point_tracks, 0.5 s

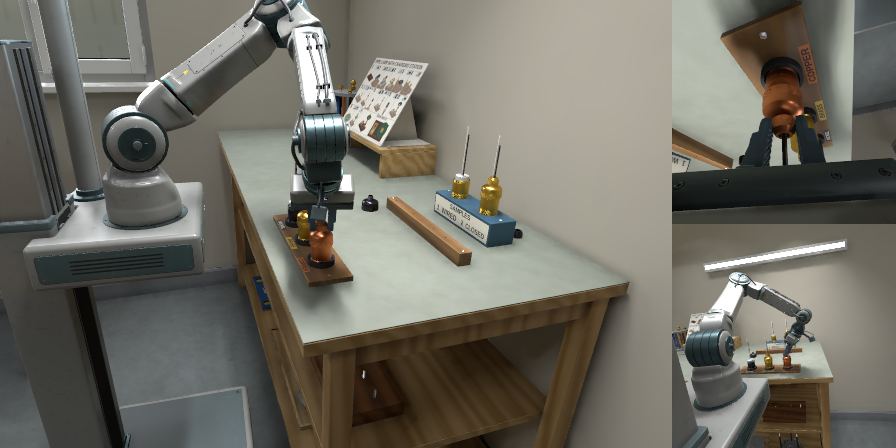R -28 0 860, -4 59 81, -100 1 -5, 24. Base. Camera 432, 2 -92 -39
0: (321.4, 182.0, 0.763)
1: (331.8, 222.9, 0.861)
2: (309.2, 223.0, 0.859)
base: (0.000, 0.000, 0.000)

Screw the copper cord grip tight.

0: (347.5, 178.3, 0.785)
1: (330.5, 218.4, 0.881)
2: (310.9, 227.2, 0.839)
